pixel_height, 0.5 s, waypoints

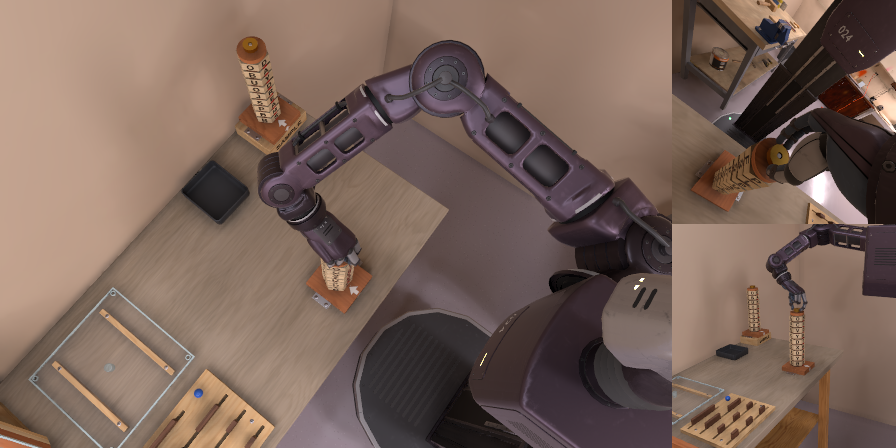R 2 809 227, 0 100 0, 79 0 -62, 29, tips 13 19 105, 20 60 105, 5 60 105, -8 34 56, -18 33 51. Base. Camera 1083, 0 95 32, 100 0 0

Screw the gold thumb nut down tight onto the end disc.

R337246274500500500479t502524493i499488497m500488497r500500498l501500498 B500500500
